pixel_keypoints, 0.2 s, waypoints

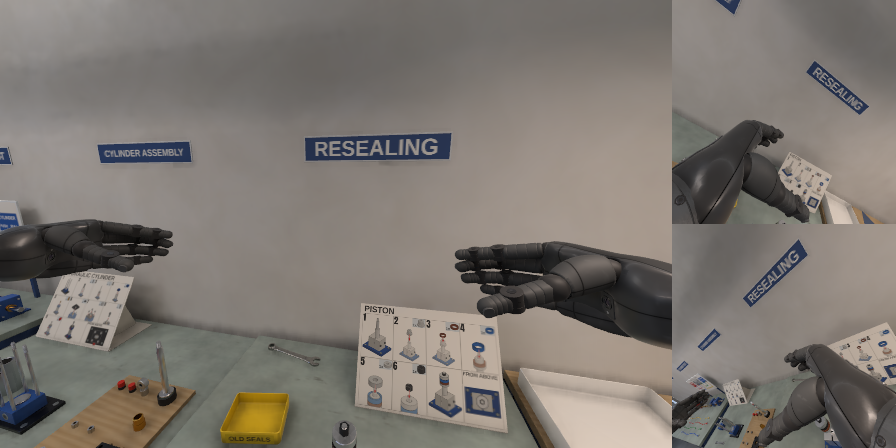R 151 57 265, -93 17 33, 29 -22 93, 96, tips 15 -12 123, 21 106 124, 4 106 125, -13 107 122, -28 104 102. L -280 37 365, 94 22 27, 22 24 -95, 96, tips 15 12 123, 21 -106 124, 4 -106 125, -13 -107 122, -28 -104 102. Base. Head 9 11. Camera 701, 0 -98 -20

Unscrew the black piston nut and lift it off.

R787560496655621496629550497 L208510496287559497328519497 B518522484
